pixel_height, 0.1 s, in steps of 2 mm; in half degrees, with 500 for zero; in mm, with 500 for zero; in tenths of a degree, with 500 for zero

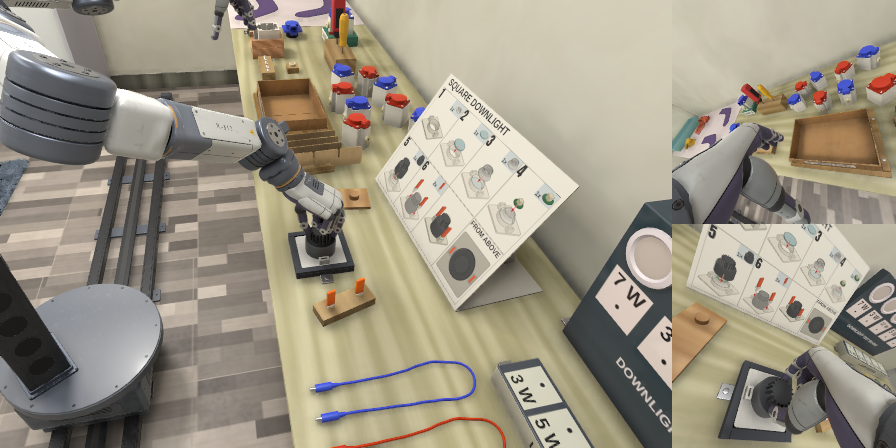R -3 599 650, 0 100 0, 100 0 -7, 21, tips 15 22 124, 16 72 125, 7 45 63, -11 43 56, -22 42 51. L -242 411 1192, 0 100 0, -68 0 -73, 96, tips 15 12 123, 21 -106 124, 4 -106 125, -13 -107 122, -28 -104 102. Base. Camera 1468, 3 67 75, 100 -4 0

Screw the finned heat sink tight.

R320230434499559499485t503521495i502480495m500500500r500500500l501499501 L234029528 B500500500
